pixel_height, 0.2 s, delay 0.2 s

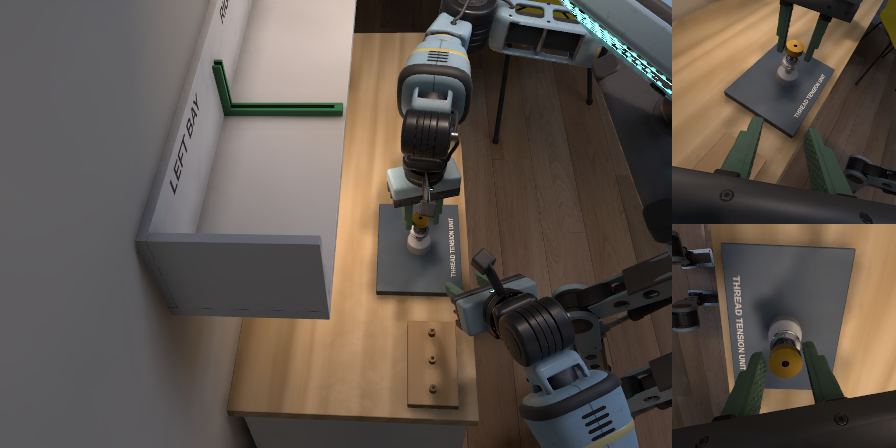R 93 926 734, 0 100 1, -98 0 -20, 37. L 149 889 571, -27 62 74, 94 1 33, 42. Base. Camera 1020, -5 78 62, 100 6 0

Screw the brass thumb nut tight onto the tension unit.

R420218093500397499500 L466284131 B500500500
